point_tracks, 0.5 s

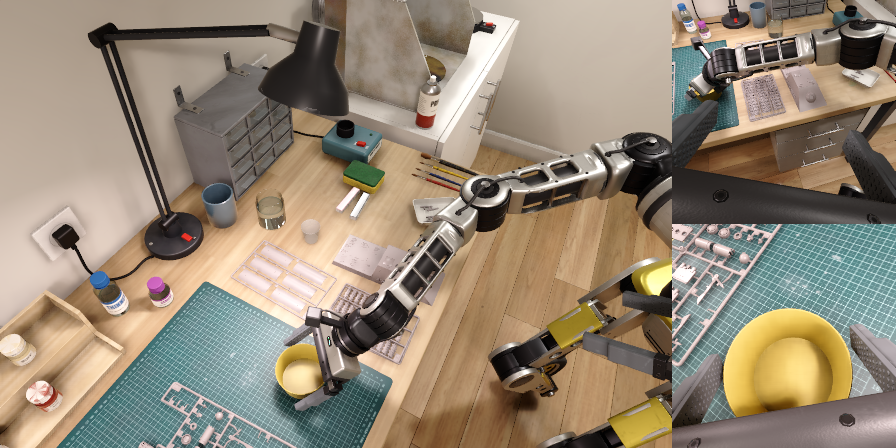R -70 266 798, -71 58 41, -24 -74 63, 110. L 350 121 555, -63 -14 77, 76 -32 56, 110. Camera 819, 1 -65 -76
0: (343.7, 339.2, 0.749)
1: (303.0, 406.5, 0.757)
2: (290.0, 338.0, 0.839)
10: (741.6, 354.7, 0.463)
11: (634.0, 297.9, 0.592)
12: (591.8, 344.1, 0.519)

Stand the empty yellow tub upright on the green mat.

0: (351.0, 332.2, 0.736)
1: (309.6, 400.7, 0.744)
2: (295.7, 331.6, 0.827)
10: (741.6, 354.7, 0.463)
11: (634.0, 297.9, 0.592)
12: (591.8, 344.2, 0.519)
